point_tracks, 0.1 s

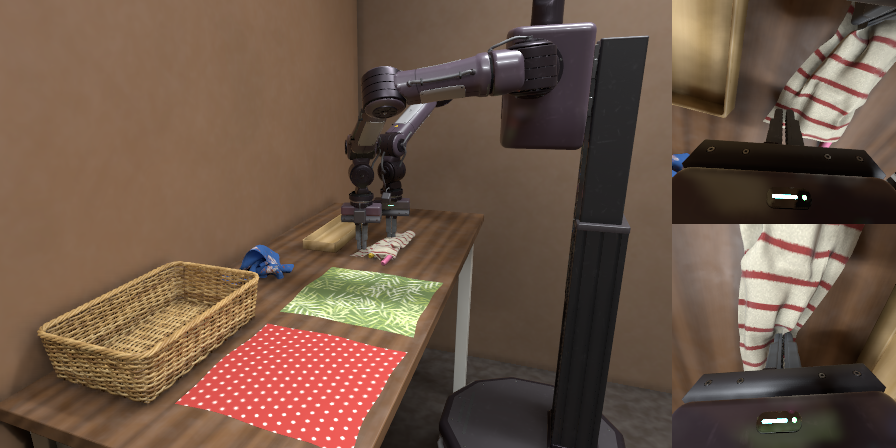R 173 40 1514, 3 96 28, -98 -3 19, 2. L 75 60 1406, 3 96 28, 98 3 -18, 4. Base. Camera 489, -3 -96 -29
0: (390.5, 198.2, 1.481)
1: (393.9, 235.8, 1.512)
2: (386.9, 235.5, 1.517)
10: (360.4, 203.6, 1.372)
11: (365.1, 243.9, 1.404)
12: (356.9, 243.6, 1.409)
base: (0.000, 0.000, 0.000)

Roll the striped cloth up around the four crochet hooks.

0: (390.5, 198.7, 1.482)
1: (394.0, 236.2, 1.513)
2: (386.7, 236.0, 1.518)
10: (359.7, 204.5, 1.369)
11: (369.0, 244.9, 1.399)
12: (351.5, 244.4, 1.408)
